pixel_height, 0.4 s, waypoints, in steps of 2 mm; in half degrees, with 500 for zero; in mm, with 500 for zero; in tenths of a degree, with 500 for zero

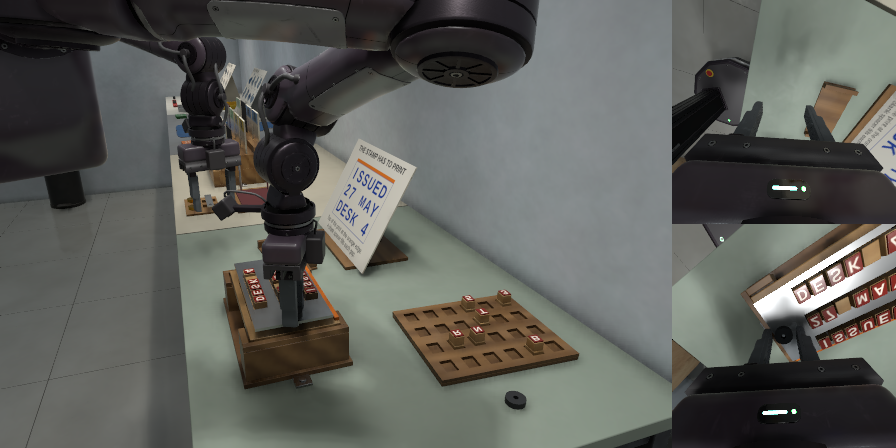R -64 352 593, 0 100 0, 11 0 99, 34. L -251 311 948, 0 100 0, 85 0 53, 60. Base. Camera 1203, 0 36 93, 100 1 0

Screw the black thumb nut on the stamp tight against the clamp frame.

R292308425500397499500 L214201446 B500500500
